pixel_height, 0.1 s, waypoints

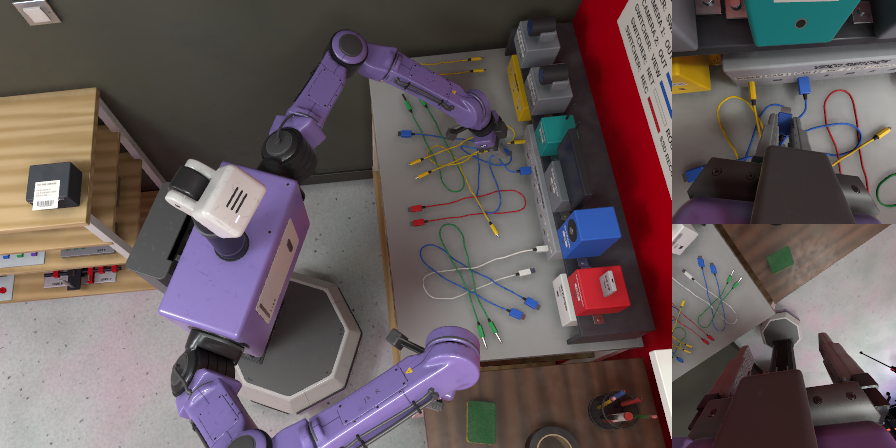R 111 1091 124, 0 100 0, -31 0 -95, 94. L 353 1458 758, 51 85 -11, -21 0 -98, 19. Base. Camera 1528, -6 93 36, 100 7 0

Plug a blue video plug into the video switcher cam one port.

R437375437500500500500 L511154042500467499481 B500500500
